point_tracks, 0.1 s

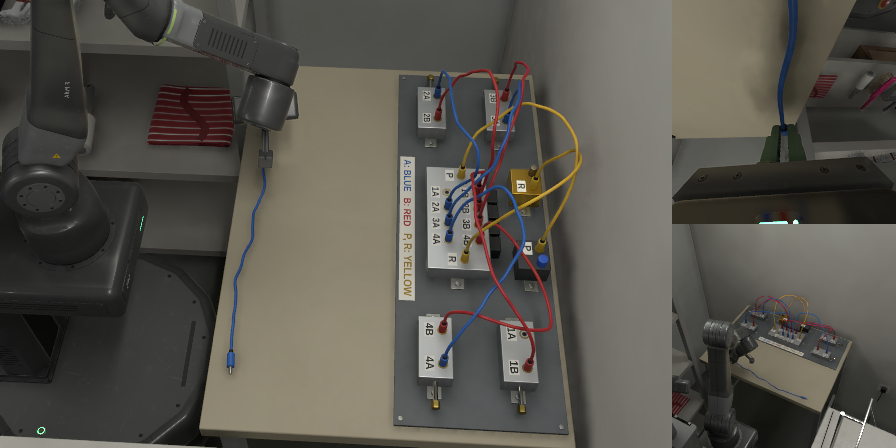R -129 -209 1485, -8 -11 99, -99 10 -7, 9. Base. Camera 1948, 0 -57 -82
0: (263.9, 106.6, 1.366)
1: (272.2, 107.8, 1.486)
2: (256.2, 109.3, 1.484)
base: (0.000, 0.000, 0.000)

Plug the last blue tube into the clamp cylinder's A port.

0: (272.6, 92.4, 1.327)
1: (275.7, 103.3, 1.447)
2: (264.6, 105.0, 1.445)
